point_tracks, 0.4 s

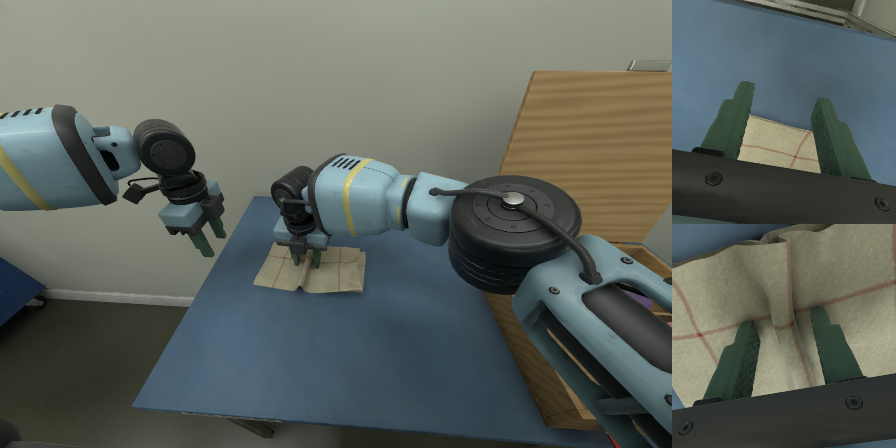R -71 92 550, 0 74 68, 99 11 -12, 40. L -262 39 480, 0 75 66, 9 -66 75, 44. Base. Head 5 42. Camera 449, 0 -74 -67
0: (301.1, 224.5, 0.469)
1: (294.4, 258.8, 0.553)
2: (318.0, 261.9, 0.546)
10: (188.8, 194.5, 0.401)
11: (220.0, 230.9, 0.504)
12: (205.1, 252.6, 0.456)
base: (0.000, 0.000, 0.000)
head: (0.086, 0.732)

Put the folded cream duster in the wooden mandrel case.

0: (301.3, 226.2, 0.472)
1: (295.9, 260.4, 0.556)
2: (316.8, 263.2, 0.550)
10: (189.1, 194.5, 0.402)
11: (220.1, 230.9, 0.505)
12: (205.3, 252.5, 0.457)
head: (0.084, 0.732)
